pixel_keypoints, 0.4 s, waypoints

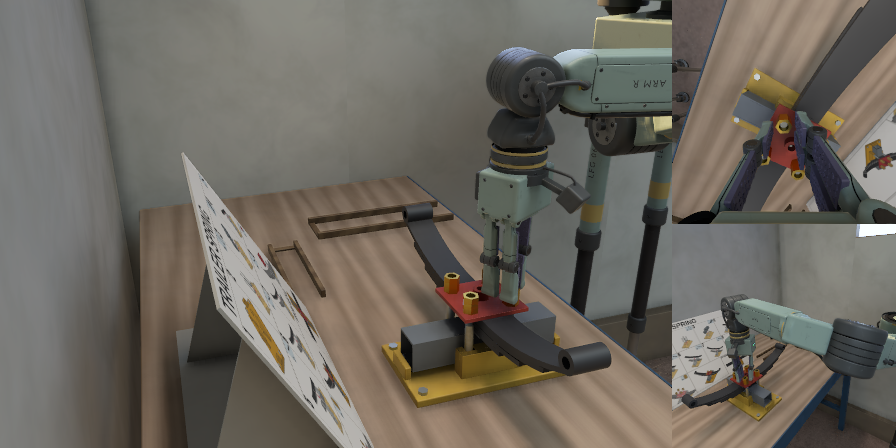R 216 70 802, 3 92 38, -70 29 -65, 27. Base. Camera 515, -3 -92 -39

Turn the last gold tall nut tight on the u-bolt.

R676446497670574495669590500 B500500500
